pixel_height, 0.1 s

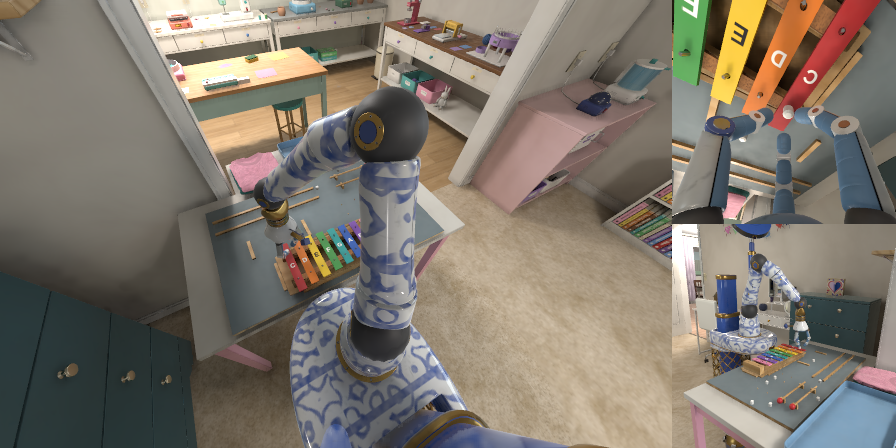R -161 632 383, -4 100 4, -89 -2 -45, 30, tips 0 -23 147, 20 11 146, -20 11 146. Base. Camera 720, 0 80 60, 100 0 0

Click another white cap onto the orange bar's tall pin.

R283232099498500498501t500499500i500500500m500500500
